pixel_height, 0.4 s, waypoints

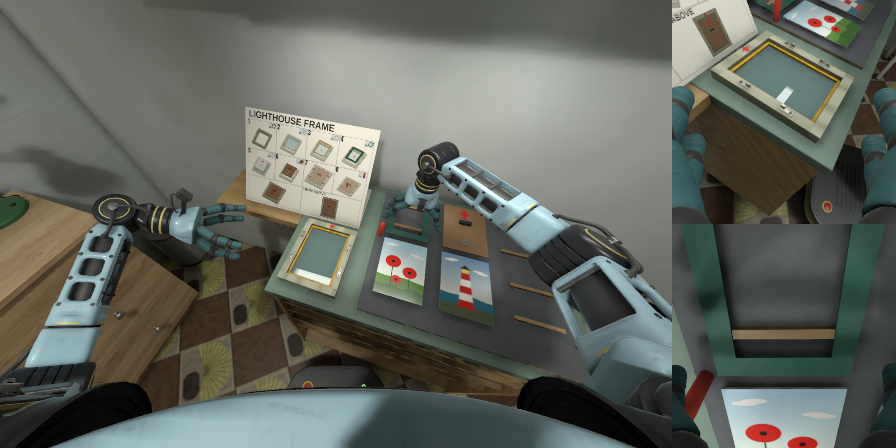R 235 549 429, -1 100 0, 95 1 -30, 112, tips 19 -78 124, 19 78 124, -19 78 124, -19 -78 124. L -240 450 314, 89 44 13, 21 -16 -96, 112, tips 19 66 131, 19 -66 131, -19 -66 131, -19 66 131. Base. Camera 602, 0 80 60, 100 0 0

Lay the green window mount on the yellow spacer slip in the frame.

R410218047500500499500i500500500m500500500r500500500 L237230152 B500500500
